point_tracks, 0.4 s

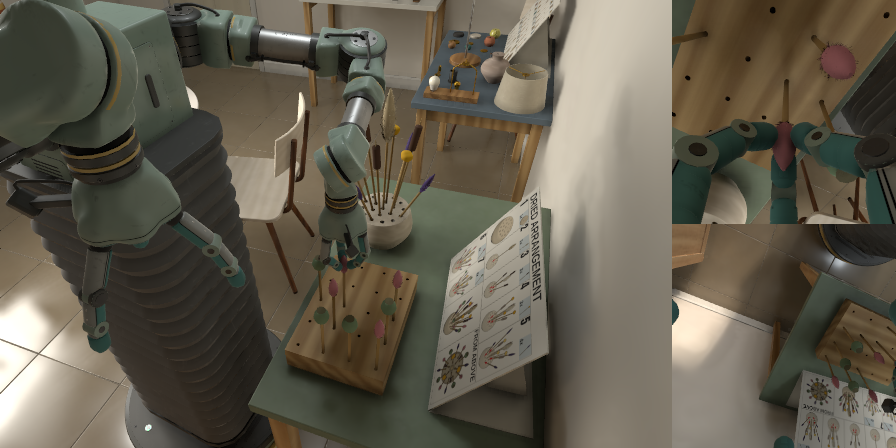R -190 61 492, 3 75 66, 45 -60 66, 142, tips 0 -82 147, 71 41 147, -71 41 147. L 16 76 922, 4 75 66, -76 45 -46, 11, tips 0 14 146, 12 -7 146, -11 -7 146. Base. Camera 862, -4 -75 -66
0: (120.4, 191.4, 0.413)
1: (99.2, 337.3, 0.439)
2: (206.6, 233.4, 0.545)
3: (0.000, -0.082, 0.147)
4: (0.071, 0.041, 0.147)
5: (-0.071, 0.041, 0.147)
10: (341.2, 215.4, 0.843)
11: (337.0, 264.1, 0.915)
12: (348.5, 256.8, 0.930)
13: (0.000, 0.014, 0.146)
14: (0.012, -0.007, 0.146)
15: (-0.011, -0.007, 0.146)
base: (0.000, 0.000, 0.000)

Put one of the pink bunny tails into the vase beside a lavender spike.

0: (120.2, 191.3, 0.413)
1: (99.0, 337.2, 0.439)
2: (206.5, 233.3, 0.545)
10: (339.6, 186.3, 0.792)
11: (337.9, 238.5, 0.869)
12: (345.3, 233.2, 0.878)
13: (0.000, 0.003, 0.141)
14: (-0.002, 0.001, 0.138)
15: (0.002, 0.001, 0.138)
